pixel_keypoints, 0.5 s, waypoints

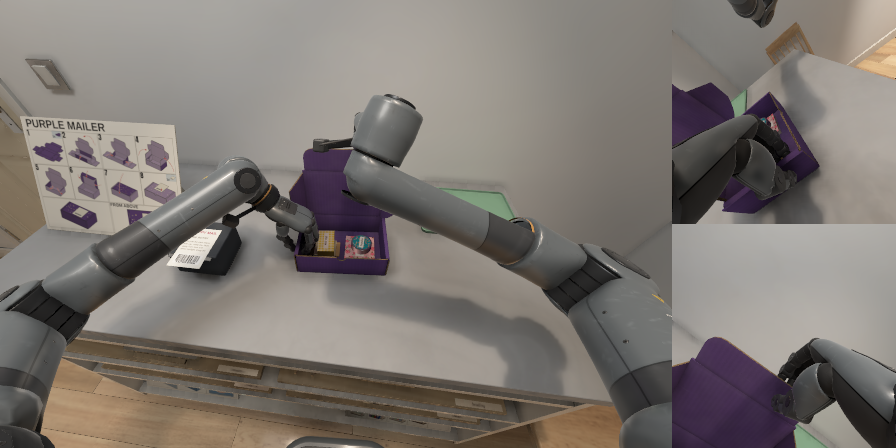R 55 -148 548, 0 36 93, 6 -93 36, 14, tips 17 32 123, 25 63 124, 6 63 125, -14 61 121. L -89 56 625, 0 70 71, -100 -4 5, 10, tips 17 -32 123, 25 -60 125, 6 -58 125, -13 -57 121. Base. Camera 1387, 0 -70 -71

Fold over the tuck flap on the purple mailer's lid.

R531338491524403503525391492t500507500i500491500m500490500r501491500 L457478500459532499467533500t501489497i500508499m500505498r500499500 B500500500
